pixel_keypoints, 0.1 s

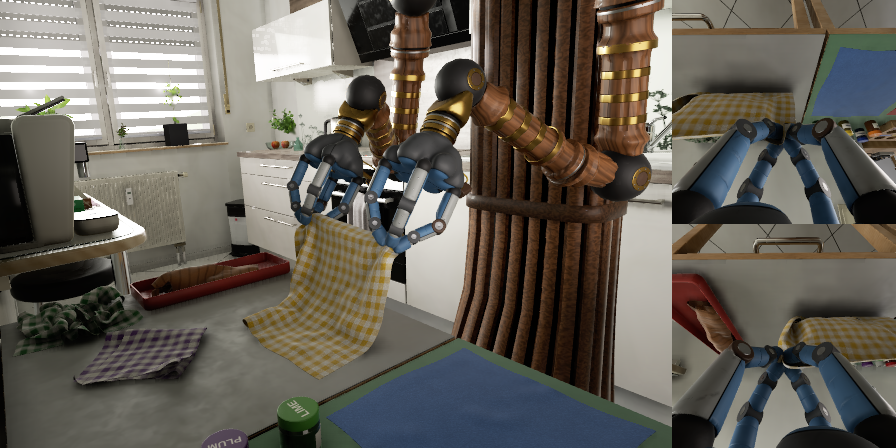R -55 -9 894, -41 90 -15, -7 -19 -98, 7, tips 0 -15 176, 12 0 175, -1 12 175, -9 -1 173. L 86 25 706, -41 90 -15, 91 39 -14, 5, tips 0 12 176, 12 0 176, -1 -12 175, -9 0 173. Base. Camera 1100, -5 -97 -22

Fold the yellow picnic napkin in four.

R486395479462480477460477484t500507496i491500494m501490494r506501497 L574400471551510475538502474t500493496i488500493m501510494r506500496 B500500500
